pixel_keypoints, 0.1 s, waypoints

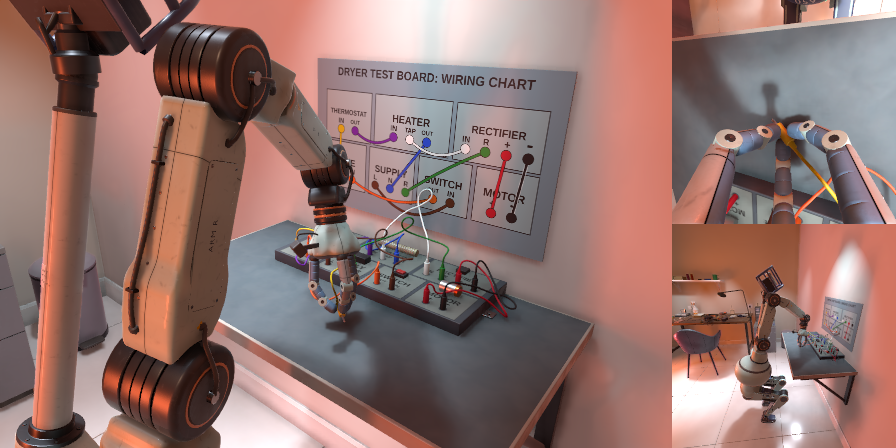R 8 146 885, 11 99 4, -33 0 95, 9, tips 0 -13 145, 12 6 146, -11 5 146. Base. Camera 505, 1 -93 -36

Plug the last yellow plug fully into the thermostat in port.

R491434491501532512501530503t500504498i489495494m510496495 B500500500
